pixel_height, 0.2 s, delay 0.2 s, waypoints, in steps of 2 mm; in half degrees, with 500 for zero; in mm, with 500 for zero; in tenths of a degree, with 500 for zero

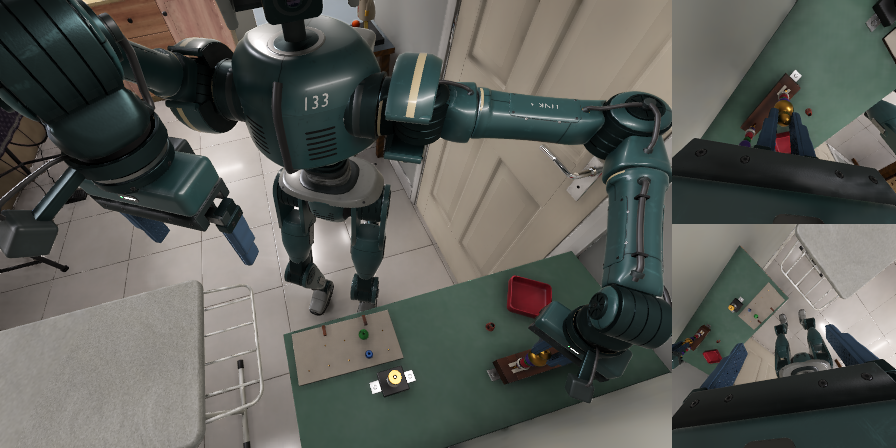R -175 287 182, 0 100 0, -96 0 29, 110. L 327 608 119, 0 100 0, -69 0 73, 17. Base. Camera 1609, -6 82 56, 100 8 0

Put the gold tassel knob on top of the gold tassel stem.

R201242660500500500500 L544353497501523500483 B500500500
